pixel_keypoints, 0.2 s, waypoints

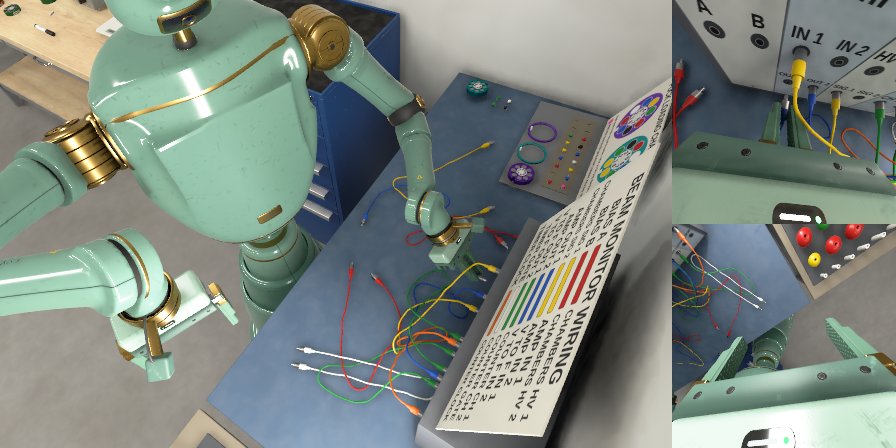R -204 165 630, 11 56 82, -83 51 -23, 110. L 317 112 1000, 62 70 35, -57 71 -40, 11. Base. Camera 993, -11 -56 -82

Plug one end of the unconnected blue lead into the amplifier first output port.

R321620500 L611519503637577505641568501 B500500500
